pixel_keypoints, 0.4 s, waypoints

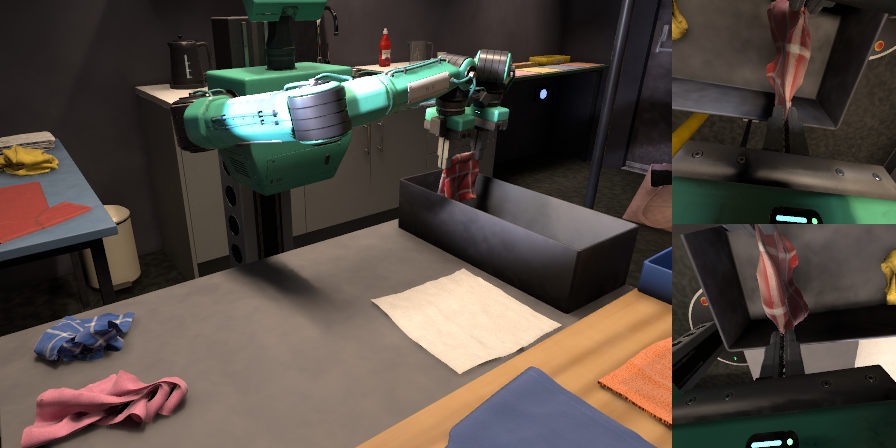R 256 -144 1172, 0 88 48, 56 40 -73, 3. L 347 -172 1228, -5 90 43, -55 -38 74, 3. Base. Camera 534, -2 -92 -40

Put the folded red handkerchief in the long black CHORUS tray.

R622393502606454514615464512 L657379502638441513647449511 B500500500
